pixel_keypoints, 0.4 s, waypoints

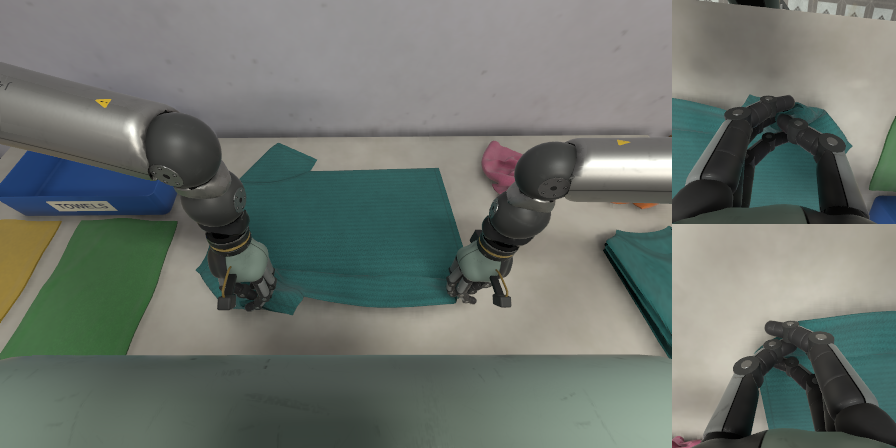R 275 141 587, -1 67 74, -100 0 -1, 0, tips 0 6 141, 23 -11 141, 0 20 153, -23 -11 140. L -157 133 515, 0 72 69, -100 1 -1, 0, tips 0 1 141, 23 2 143, 0 -15 148, -23 3 141. Base. Head 0 58. Camera 651, 0 -53 -85

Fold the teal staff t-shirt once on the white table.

R651546492633597490624597491t500514490i500501500m500467486r500500500 L396531478406604461417604461t500484490i500504498m500520492r500500499 B500500500
